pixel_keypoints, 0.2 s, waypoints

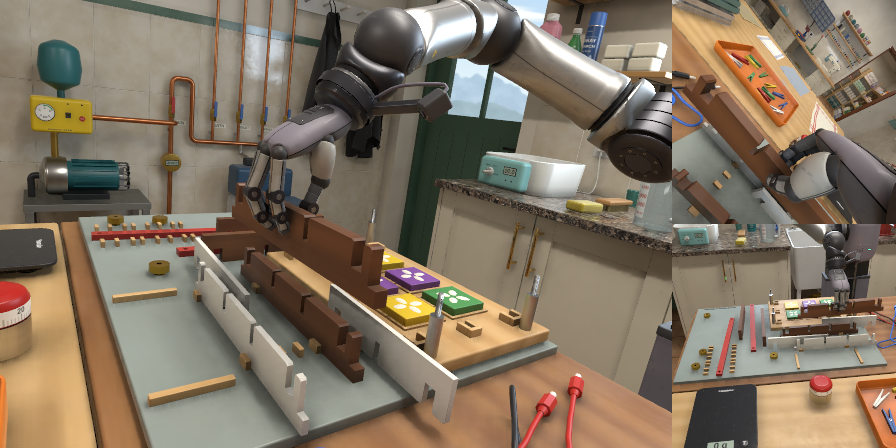R -43 -4 437, -12 96 25, -84 4 -54, 11, tips 13 30 104, 18 49 106, 4 57 105, -10 50 102. Base. Camera 261, 12 -96 -25

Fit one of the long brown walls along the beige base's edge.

R468285497466477489447477503t500513495i499490497m500501500r500497499 B500500500
